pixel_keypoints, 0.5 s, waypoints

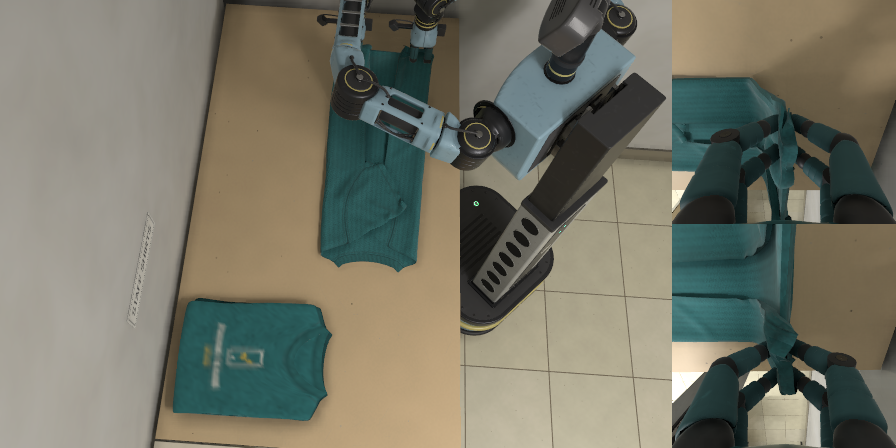R 223 -453 1806, -1 39 92, 8 -92 39, 2, tips 18 -10 129, 19 8 129, -19 9 130, -19 -9 129. L 42 -468 1809, -1 39 92, 8 -92 39, 2, tips 19 11 129, 19 -7 128, -19 -8 128, -19 10 129. Base. Camera 1651, 1 -38 -92

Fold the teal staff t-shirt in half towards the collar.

R588205498581252499582245497t500520489i500469478m500468478r500531479 L516196498515238497514243499t500479489i500528481m500530480r500468478 B428576500
